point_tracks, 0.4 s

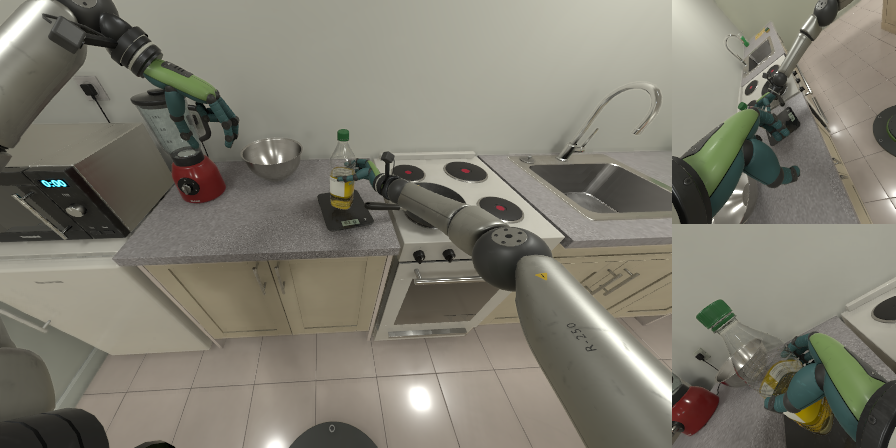R 31 -178 761, -91 -2 41, 30 -72 63, 66, tips 16 3 125, 21 85 125, 4 84 126, -13 82 122, -27 83 109. L -254 -169 455, 0 74 68, -98 13 -14, 50, tips 15 -14 125, 23 -79 126, 6 -79 125, -10 -40 66, -22 -39 59. Camera 547, 0 -73 -68
0: (379.1, 167.6, 0.711)
1: (340.5, 178.2, 0.734)
2: (347.4, 163.7, 0.788)
3: (0.016, 0.003, 0.125)
4: (0.021, 0.085, 0.125)
5: (0.004, 0.084, 0.126)
6: (-0.013, 0.082, 0.122)
7: (-0.027, 0.083, 0.109)
10: (183.2, 68.8, 0.374)
11: (191.8, 141.1, 0.451)
12: (228.5, 138.4, 0.460)
13: (0.015, -0.014, 0.125)
14: (0.023, -0.079, 0.126)
15: (0.006, -0.079, 0.125)
16: (-0.010, -0.040, 0.066)
17: (-0.022, -0.039, 0.059)

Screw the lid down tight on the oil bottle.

0: (379.0, 167.2, 0.710)
1: (340.9, 176.4, 0.737)
2: (346.6, 164.6, 0.782)
3: (0.016, 0.022, 0.124)
4: (0.021, 0.074, 0.125)
5: (0.004, 0.079, 0.126)
6: (-0.012, 0.078, 0.122)
7: (-0.027, 0.081, 0.109)
10: (183.2, 68.8, 0.374)
11: (191.8, 141.1, 0.451)
12: (228.4, 138.4, 0.460)
14: (0.023, -0.080, 0.126)
15: (0.006, -0.080, 0.126)
17: (-0.021, -0.039, 0.059)
